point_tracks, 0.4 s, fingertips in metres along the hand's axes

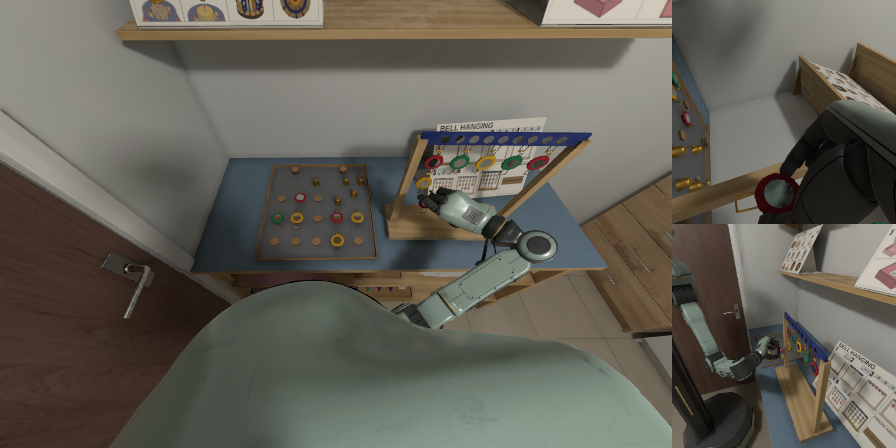R 276 -64 669, -27 -37 89, -82 -40 -41, 28, tips 19 23 148, 19 87 150, 8 54 76, -14 51 68. Base. Camera 1549, 0 -54 -84
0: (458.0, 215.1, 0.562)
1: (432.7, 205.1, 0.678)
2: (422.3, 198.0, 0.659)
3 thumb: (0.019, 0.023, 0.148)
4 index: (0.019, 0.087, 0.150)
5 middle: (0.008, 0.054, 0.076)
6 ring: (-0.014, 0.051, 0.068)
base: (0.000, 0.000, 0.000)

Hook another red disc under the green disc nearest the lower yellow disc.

0: (480.2, 206.5, 0.569)
1: (452.0, 189.9, 0.674)
2: (445.5, 185.6, 0.659)
3 thumb: (0.020, 0.034, 0.147)
4 index: (0.021, 0.076, 0.148)
5 middle: (0.008, 0.053, 0.077)
